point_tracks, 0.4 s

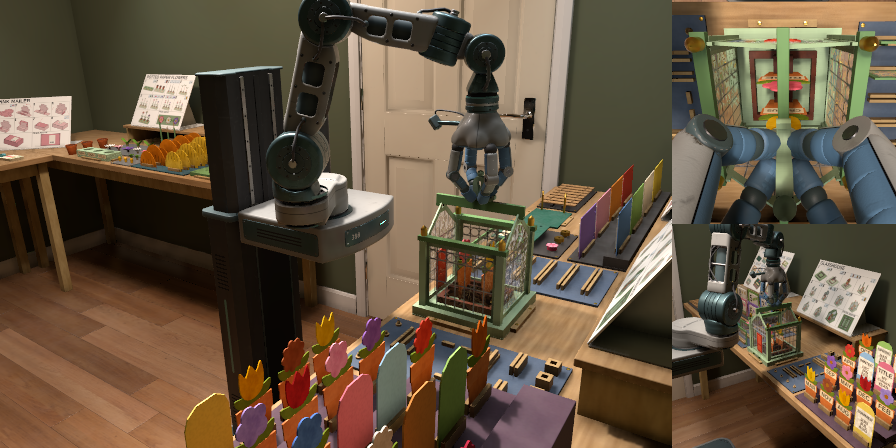R 279 -59 1100, 5 95 32, 99 -10 12, 13, tips 0 -16 155, 15 0 156, 0 16 156, -16 0 156. Base. Camera 552, -4 -95 -32
0: (480.3, 131.0, 1.063)
1: (470.5, 193.5, 1.098)
2: (486.6, 192.0, 1.102)
3: (0.000, -0.016, 0.155)
4: (0.015, 0.000, 0.156)
5: (0.000, 0.016, 0.156)
6: (-0.016, 0.000, 0.156)
base: (0.000, 0.000, 0.000)

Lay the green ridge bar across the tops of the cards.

0: (480.1, 133.2, 1.062)
1: (473.5, 195.4, 1.099)
2: (483.3, 194.4, 1.101)
3: (0.000, 0.002, 0.144)
4: (-0.015, 0.000, 0.135)
5: (0.000, -0.016, 0.135)
6: (0.016, 0.000, 0.135)
